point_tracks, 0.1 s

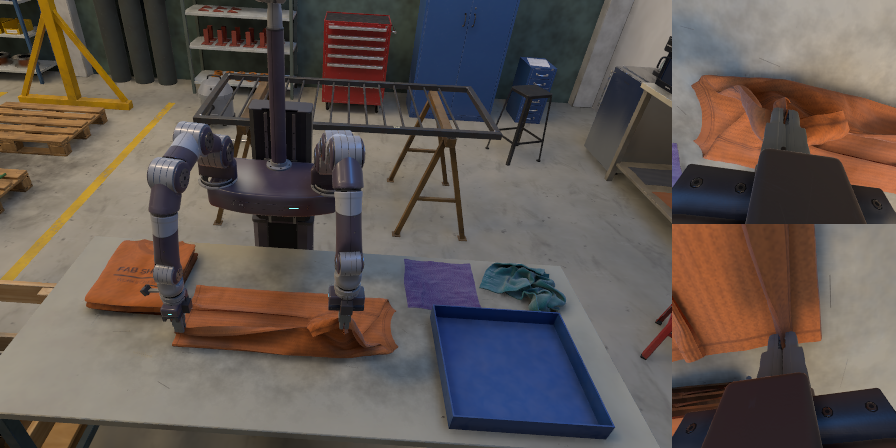R -479 316 1381, -5 81 58, -4 58 -81, 5. L 23 277 1262, -5 81 59, -100 -3 -4, 4. Base. Camera 1952, 5 -81 -58
0: (172.9, 297.9, 1.311)
1: (180.5, 322.7, 1.392)
2: (177.8, 328.9, 1.371)
10: (345.8, 291.0, 1.192)
11: (338.9, 321.7, 1.261)
12: (347.4, 321.8, 1.263)
base: (0.000, 0.000, 0.000)

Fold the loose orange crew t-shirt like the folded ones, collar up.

0: (172.9, 297.5, 1.312)
1: (180.5, 322.1, 1.393)
2: (177.8, 328.7, 1.371)
10: (345.7, 286.8, 1.229)
11: (338.7, 317.0, 1.298)
12: (347.7, 317.1, 1.300)
